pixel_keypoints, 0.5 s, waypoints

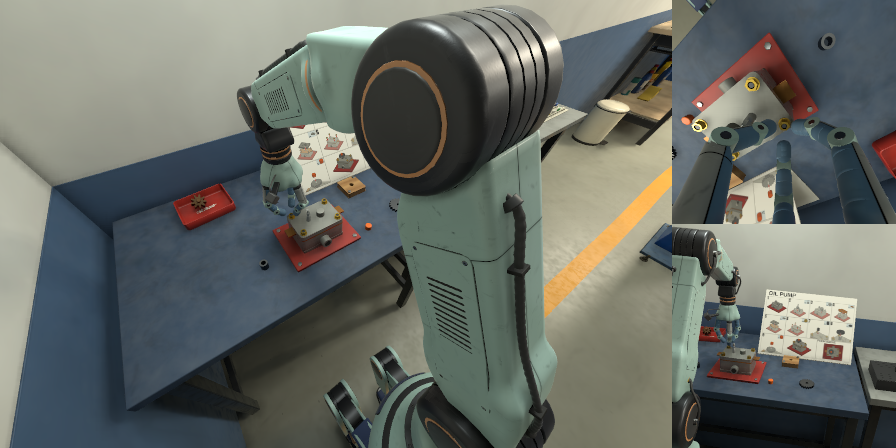R -116 -40 617, 3 66 75, -85 -39 37, 21, tips 0 -19 147, 16 9 147, -16 9 147. Camera 554, 0 -65 -76

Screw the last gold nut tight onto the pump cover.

R445427528463478546445487501t500501500i500501500m500500500
